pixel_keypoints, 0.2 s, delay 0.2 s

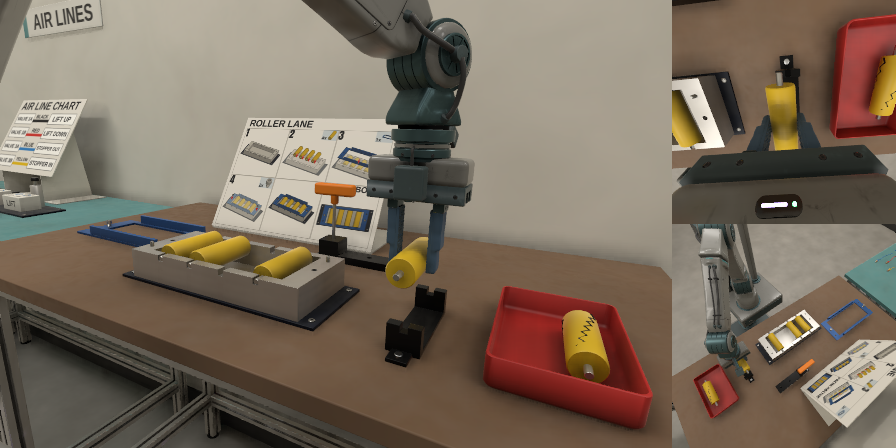R 93 42 468, -2 97 24, 88 13 -45, 35. Base. Camera 239, 2 -97 -24

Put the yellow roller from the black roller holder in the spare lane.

R505372590496509568509513602 B500500500
